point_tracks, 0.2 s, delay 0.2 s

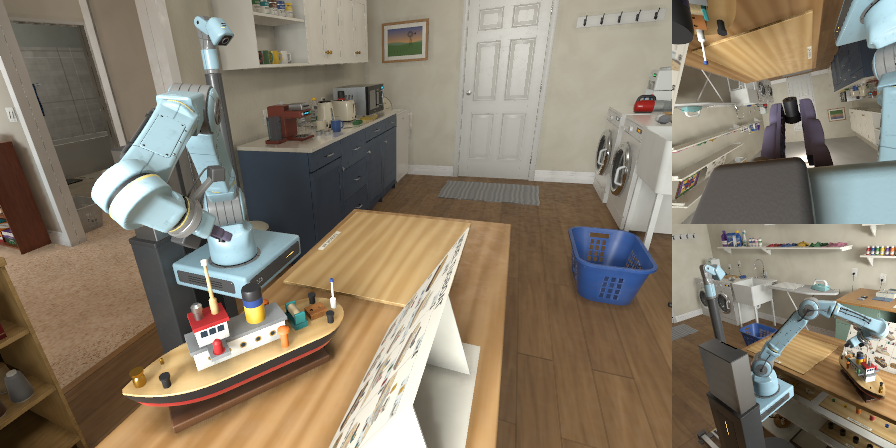R -211 21 700, 41 33 85, -87 -13 47, 15. Base. Camera 1390, -6 -92 -39
0: (172.3, 211.6, 0.598)
1: (229.3, 235.6, 0.691)
2: (215.6, 232.9, 0.708)
base: (0.000, 0.000, 0.000)

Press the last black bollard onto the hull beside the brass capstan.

0: (130.1, 231.9, 0.582)
1: (201.5, 250.0, 0.663)
2: (196.5, 247.0, 0.676)
